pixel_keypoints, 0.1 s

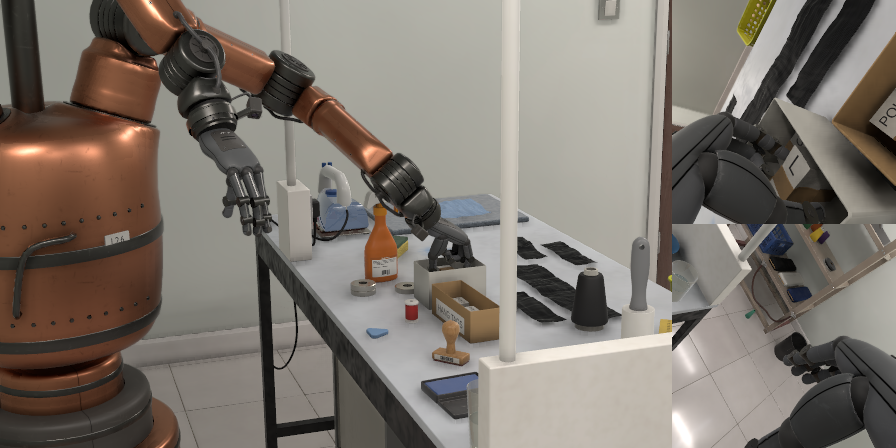R -116 -8 1425, 3 97 26, 53 20 -82, 81, tips 13 -10 103, 18 89 104, 3 90 105, -11 90 102. L 203 89 2009, -3 91 40, -95 11 -30, 29, tips 12 -10 105, 13 -68 105, 5 -36 62, -8 -34 55. Camera 656, -3 -97 -26

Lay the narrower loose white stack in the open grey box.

R404351500391478500427502500 L616477499600571500623567499t500499500i500500500m500500499r500500499
